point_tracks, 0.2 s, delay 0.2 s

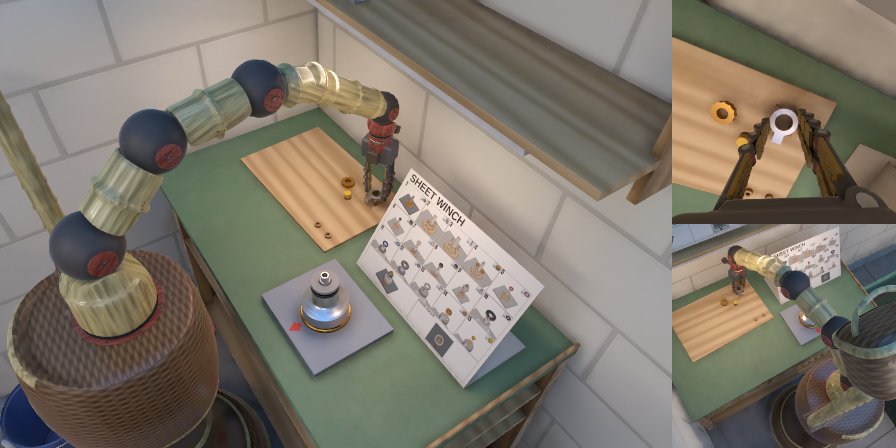R 119 -101 1555, 0 69 72, 85 37 -36, 44. Base. Camera 1104, 0 -69 -72
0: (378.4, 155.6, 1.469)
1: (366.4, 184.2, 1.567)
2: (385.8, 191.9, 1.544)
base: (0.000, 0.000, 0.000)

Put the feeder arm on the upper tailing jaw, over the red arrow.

0: (378.6, 148.5, 1.449)
1: (367.4, 178.2, 1.547)
2: (385.2, 185.2, 1.526)
